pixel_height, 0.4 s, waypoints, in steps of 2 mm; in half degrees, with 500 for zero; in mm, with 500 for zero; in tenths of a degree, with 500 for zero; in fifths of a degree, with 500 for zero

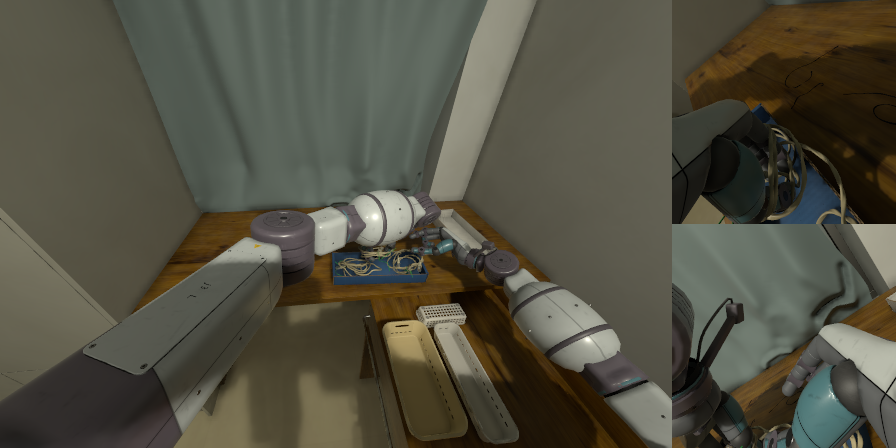R 282 516 608, -94 29 19, 17 -8 98, 29, tips 21 24 153, 22 92 155, 9 54 93. L 167 586 618, 8 100 0, 98 -8 -19, 14, tips 23 -51 149, 29 -83 154, 6 -87 154. Base. Head 0 36. Camera 750, 0 58 81, 100 0 0

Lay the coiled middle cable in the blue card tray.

R414242117500500500499t500500500i500500500m500499500 L379254082500500500575t495550502i503474500m497477501 B500500500
